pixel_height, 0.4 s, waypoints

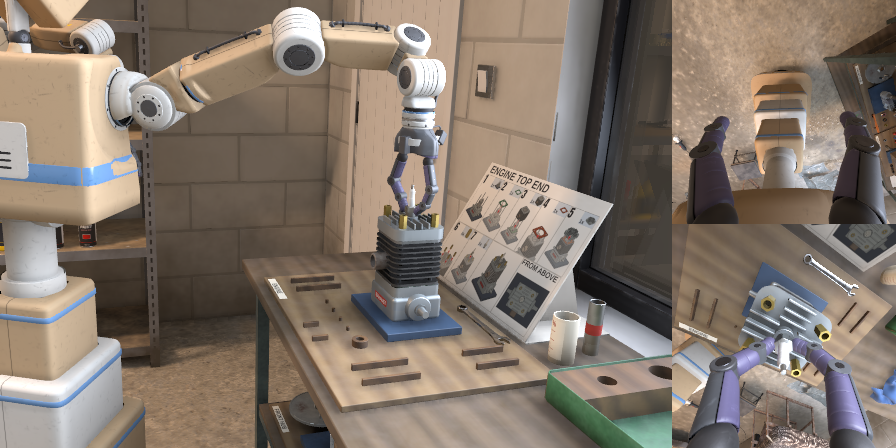R 153 290 1195, 0 100 0, 70 0 -71, 15, tips 0 -17 146, 0 15 147. L -534 316 1562, 0 100 0, 98 0 -18, 126, tips 0 75 146, 0 -74 147. Base. Camera 529, 1 27 96, 100 -4 0

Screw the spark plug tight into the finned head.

R411204241500496499487t500499500i500499500 L108168212 B500500500
